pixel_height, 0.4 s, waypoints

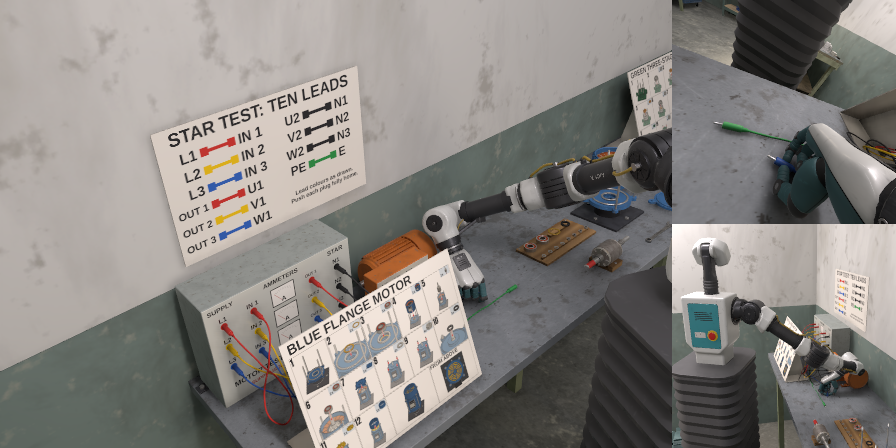R 266 1009 1238, 17 98 5, 32 0 -95, 0, tips 19 38 104, 19 58 106, 6 45 63, -10 41 57, -22 41 52. Base. Camera 1004, -5 52 85, 100 9 0

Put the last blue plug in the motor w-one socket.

R473291021501484505500t500506498i501492497m500501499r500502498l500501499 B500500500
